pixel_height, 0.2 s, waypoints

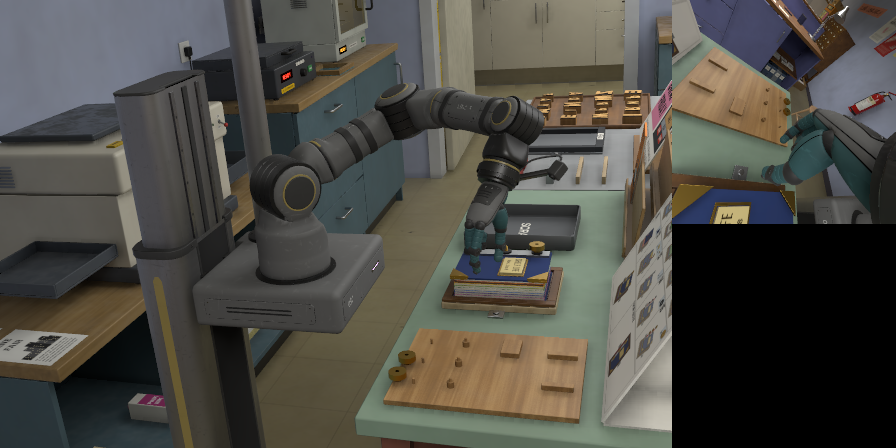R 178 491 1134, 0 100 -2, -72 -1 -69, 25, tips 13 13 105, 13 65 105, 5 36 62. Base. Camera 588, -3 34 94, 99 10 0

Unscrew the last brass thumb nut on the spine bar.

R512244095502531500500t500500500m500500500 B500500500
